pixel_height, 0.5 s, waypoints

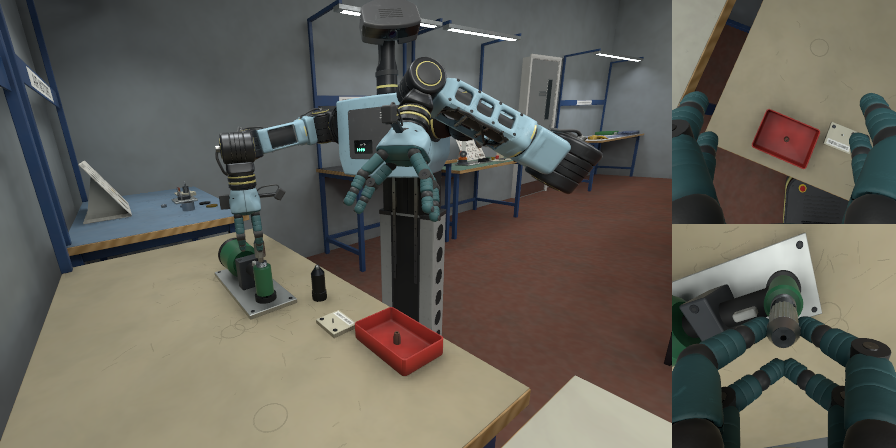R -213 244 719, 0 100 0, 29 0 -96, 16, tips 19 -17 130, 19 16 131, -19 5 127, -19 -5 127. L 79 119 505, -32 83 -46, -82 0 57, 112, tips 19 66 131, 19 -66 131, -19 -66 131, -19 66 131. Base. Camera 399, -2 27 96, 100 6 0

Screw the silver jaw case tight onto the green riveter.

R253241155500608499485t500525488i500463477m500477484r500524484 L390204280500500500500t500500500i500500500m500500500r500500500 B500500500
